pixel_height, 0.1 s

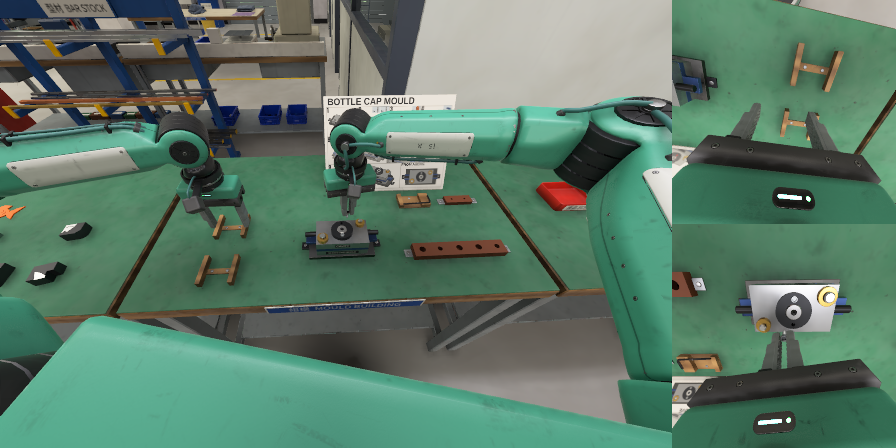R 31 424 402, 0 100 0, -98 0 -22, 8. L -255 407 348, -1 100 -1, -100 -1 -5, 67. Camera 544, 0 77 64, 100 0 0

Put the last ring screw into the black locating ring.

R341212114500491500492 L228221137500500500500
